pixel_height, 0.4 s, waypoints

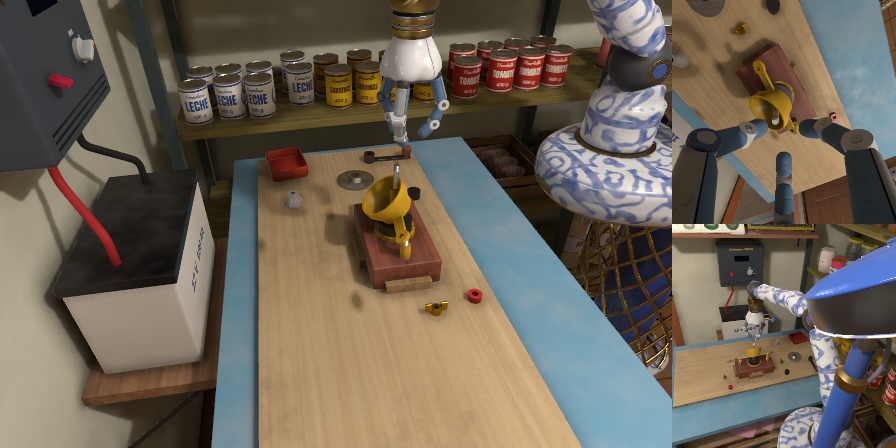R 100 330 686, 0 100 0, 61 0 -79, 37, tips 0 -28 146, 22 13 146, -22 13 146. Base. Camera 593, -3 60 80, 100 5 0

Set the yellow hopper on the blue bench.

R406130262500500500555t500471500i527516500m473516500 B500500500
